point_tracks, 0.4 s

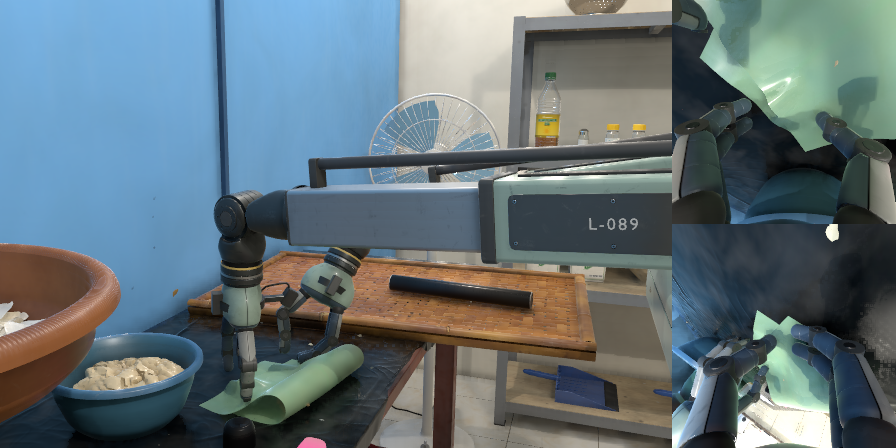R -65 203 1036, -47 86 -18, 86 49 11, 15, tips 0 -17 145, 12 16 146, -12 16 147. L -140 222 944, -5 97 26, 31 26 -91, 71, tips 0 45 146, 12 -44 147, -12 -44 147. Camera 415, 0 -98 -18
0: (329.4, 283.0, 1.058)
1: (285.1, 343.3, 1.034)
2: (304.1, 353.5, 1.038)
3: (0.000, -0.017, 0.145)
4: (0.012, 0.016, 0.146)
5: (-0.012, 0.016, 0.147)
10: (240.6, 297.8, 0.913)
11: (245.5, 389.2, 0.902)
12: (234.7, 359.8, 0.985)
13: (0.000, 0.045, 0.146)
14: (0.012, -0.044, 0.147)
15: (-0.012, -0.044, 0.147)

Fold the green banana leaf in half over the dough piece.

0: (329.3, 287.3, 1.058)
1: (281.3, 345.6, 1.033)
2: (308.0, 359.9, 1.038)
4: (0.012, 0.043, 0.151)
5: (-0.012, 0.015, 0.147)
10: (242.7, 299.7, 0.915)
11: (245.6, 391.3, 0.903)
12: (234.0, 361.7, 0.986)
14: (0.012, -0.044, 0.146)
